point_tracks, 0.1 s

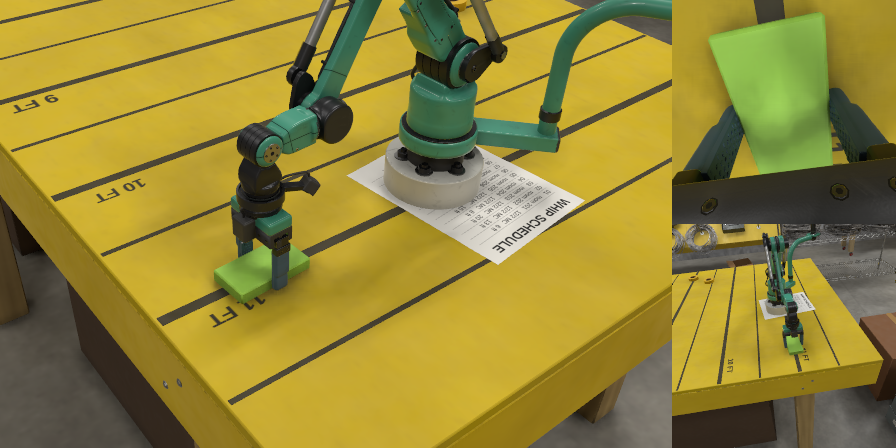R -93 52 1042, -4 79 61, 67 47 -57, 59. Camera 696, 4 -79 -61
0: (259.6, 186.8, 0.968)
1: (242.4, 248.8, 1.064)
2: (281.1, 280.2, 1.019)

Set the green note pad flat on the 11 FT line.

0: (259.5, 187.0, 0.968)
1: (238.3, 245.9, 1.069)
2: (285.4, 284.0, 1.014)
